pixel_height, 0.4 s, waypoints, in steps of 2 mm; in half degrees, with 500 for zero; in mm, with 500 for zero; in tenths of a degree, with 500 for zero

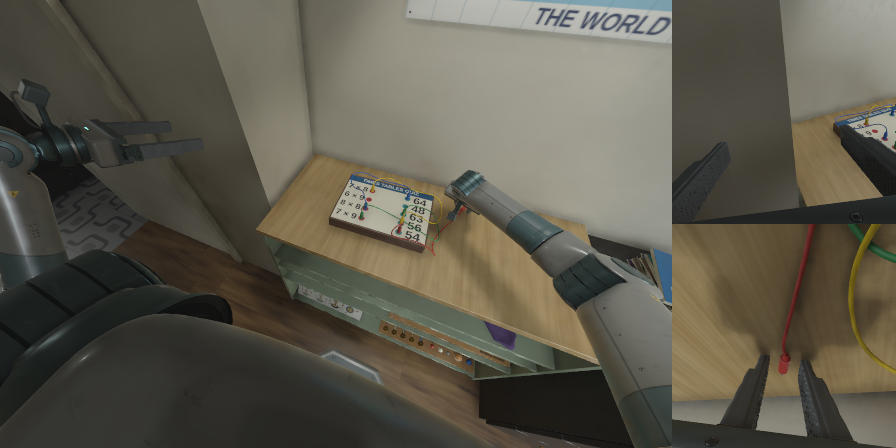R 491 650 568, 45 80 39, -66 1 75, 34. L -367 297 483, 57 36 74, 80 -4 -59, 128. Base. Camera 1470, 0 80 60, 100 0 0

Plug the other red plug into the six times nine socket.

R462207408501500500466 L179134587500500500500 B500500500
